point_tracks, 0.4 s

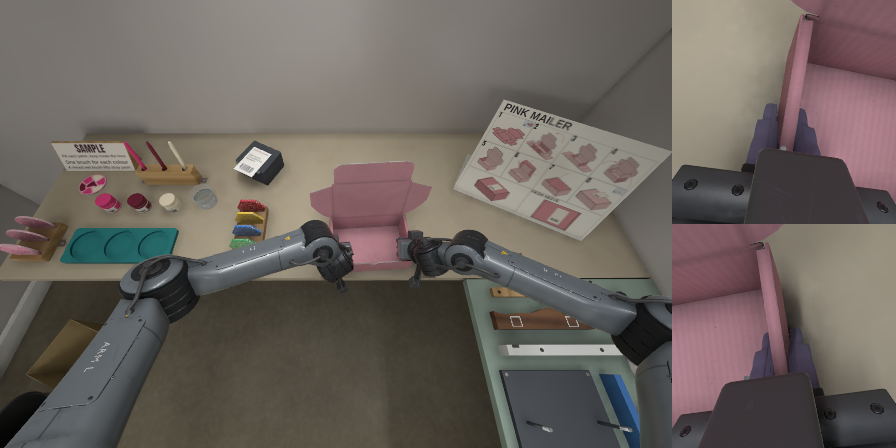R 213 54 793, -4 -11 99, 100 -6 3, 13. L -10 69 788, -4 -10 99, 100 -7 3, 16. Base. Head 0 62. Camera 752, 0 -47 -88
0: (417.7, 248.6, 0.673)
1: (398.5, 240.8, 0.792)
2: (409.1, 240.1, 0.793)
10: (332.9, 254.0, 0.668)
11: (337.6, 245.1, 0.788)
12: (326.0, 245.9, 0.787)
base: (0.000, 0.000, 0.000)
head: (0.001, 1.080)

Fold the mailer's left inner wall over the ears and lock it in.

0: (417.8, 249.0, 0.674)
1: (399.5, 240.9, 0.793)
2: (408.0, 240.3, 0.794)
10: (334.1, 254.9, 0.670)
11: (340.8, 245.0, 0.790)
12: (324.7, 246.1, 0.788)
